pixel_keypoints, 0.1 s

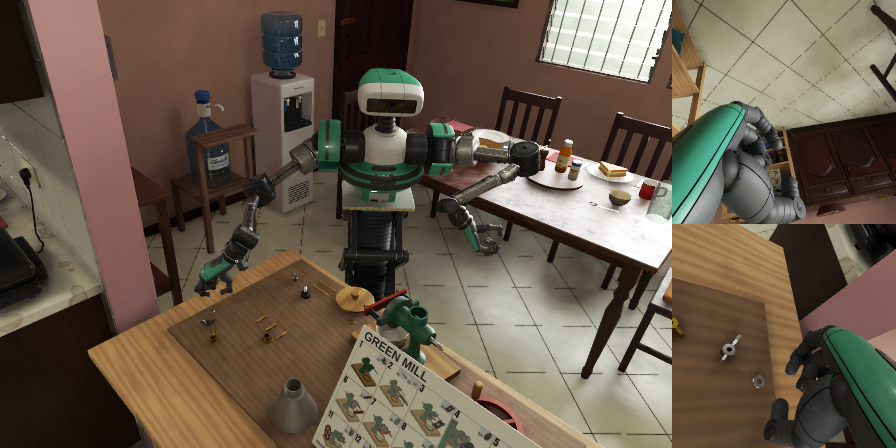R -368 220 1467, -4 84 53, -97 10 -22, 16, tips 17 25 106, 17 69 107, 6 44 74, -10 40 66, -22 39 59. L 544 57 1568, 98 12 -14, 6 -92 -39, 18, tips 17 -24 107, 17 -70 108, 6 -44 74, -9 -40 66, -21 -39 60. Base. Camera 1026, 4 -85 -52

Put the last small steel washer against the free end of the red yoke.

R374567503384611502372613503t500500500i500500500m500500500r500500500l500500500 L627518500665515499663534501t500500500i500500500m500500500r500500500l500500500 B500500500
